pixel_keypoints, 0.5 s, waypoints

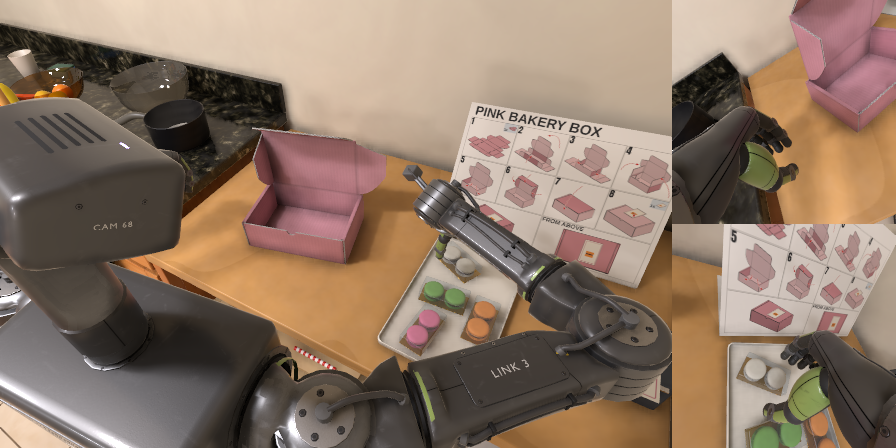R 249 46 831, -1 63 78, 90 -33 28, 66, tips 15 6 125, 21 88 125, 4 87 125, -13 88 122, -27 90 109. L -359 -74 934, 23 77 60, -53 62 -58, 23, tips 15 -27 124, 21 -66 125, 4 -66 125, -13 -67 121, -28 -69 109. Base. Camera 714, -7 -72 -69

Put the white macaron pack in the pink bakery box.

R633480556603549544633520554t500500500m500499500r500500500l500500500 L319383500337460498353442502t500500500i500500500m500500500l500500500 B500500500
